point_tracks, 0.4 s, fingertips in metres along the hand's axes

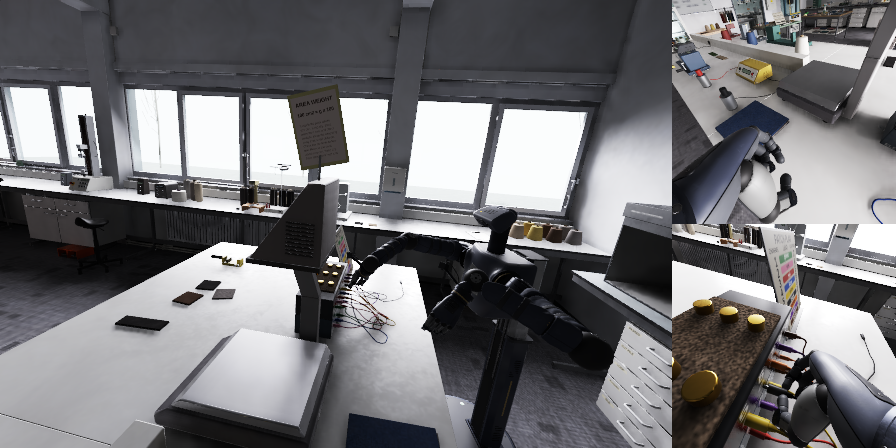R 66 312 1380, -50 83 24, 21 -16 97, 1, tips 18 35 106, 18 57 108, 6 44 64, -10 43 56, -22 42 51. L 300 340 936, -37 74 57, 64 -24 73, 7, tips 18 -31 106, 18 -63 108, 7 -44 74, -10 -40 66, -22 -39 59. Base. Camera 761, 7 -97 -25
0: (361.1, 267.0, 1.351)
1: (348.1, 287.1, 1.370)
2: (348.7, 285.5, 1.390)
3 thumb: (0.018, 0.035, 0.106)
4 index: (0.018, 0.057, 0.108)
5 middle: (0.006, 0.044, 0.064)
6 ring: (-0.010, 0.043, 0.056)
7 little: (-0.022, 0.042, 0.051)
10: (446.0, 304.1, 0.868)
11: (426.3, 322.5, 0.946)
12: (423.1, 326.7, 0.926)
13 thumb: (0.018, -0.031, 0.106)
14 index: (0.018, -0.063, 0.108)
15 middle: (0.007, -0.044, 0.074)
16 ring: (-0.010, -0.040, 0.066)
17 little: (-0.022, -0.039, 0.059)
base: (0.000, 0.000, 0.000)

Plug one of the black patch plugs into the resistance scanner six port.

0: (360.4, 266.8, 1.352)
1: (347.4, 286.8, 1.371)
2: (348.0, 285.3, 1.391)
3 thumb: (0.019, 0.040, 0.104)
4 index: (0.019, 0.053, 0.106)
7 little: (-0.022, 0.042, 0.052)
10: (446.1, 304.0, 0.868)
11: (426.4, 322.5, 0.946)
12: (423.2, 326.6, 0.926)
13 thumb: (0.017, -0.031, 0.106)
15 middle: (0.007, -0.043, 0.074)
